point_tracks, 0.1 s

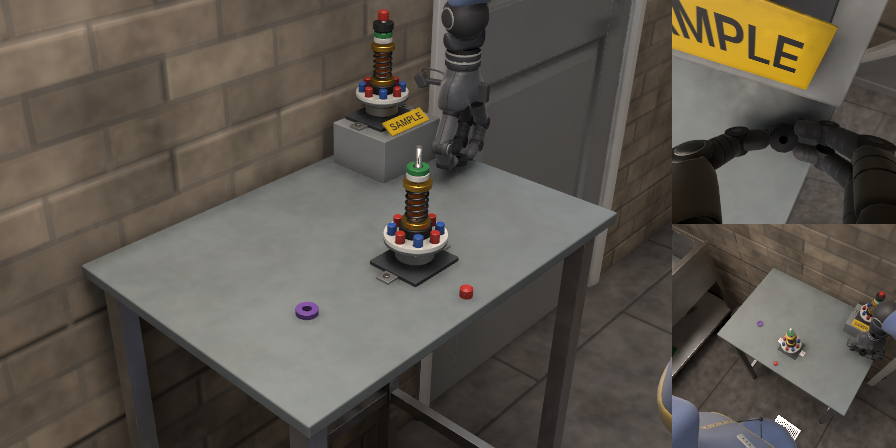R 217 -114 1534, 2 86 50, 52 -44 73, 26, tips 0 -27 158, 15 21 160, -15 22 160. Camera 686, -1 -87 -50
0: (459.8, 96.6, 1.474)
1: (450.6, 164.3, 1.518)
2: (461.4, 154.6, 1.551)
3: (0.000, -0.027, 0.158)
4: (0.015, 0.021, 0.160)
5: (-0.015, 0.022, 0.160)

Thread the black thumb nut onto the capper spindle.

0: (458.7, 83.2, 1.442)
1: (451.7, 151.3, 1.491)
2: (458.2, 144.5, 1.515)
3: (0.000, -0.023, 0.157)
4: (0.015, 0.018, 0.159)
5: (-0.015, 0.016, 0.158)
